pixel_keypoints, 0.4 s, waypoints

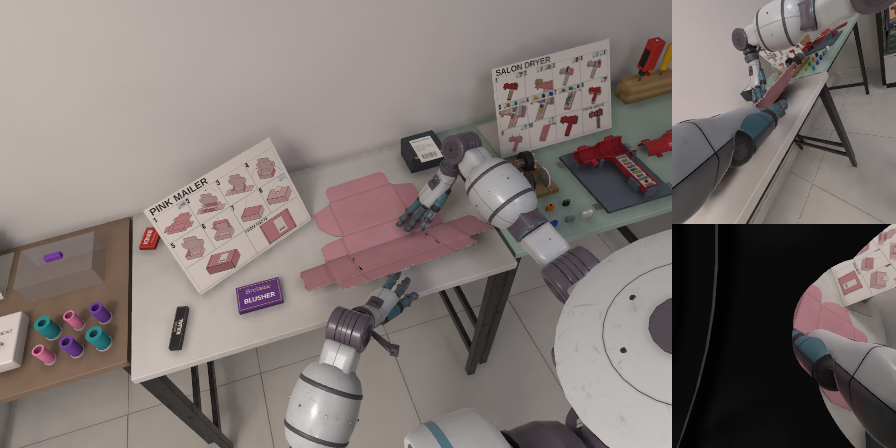R 330 -31 1468, 39 53 76, -90 40 18, 33, tips 72 128 92, 37 172 126, 7 190 126. L 131 253 1224, 17 53 83, -40 81 -44, 33, tips 73 -128 92, 37 -174 124, 6 -189 126. Base. Camera 2029, -11 -63 -77

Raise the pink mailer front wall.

R594455504611482503598491503t500500500i501502497m504492508 L535566494536613493545583496t500500500i500497495m499498498 B500500500
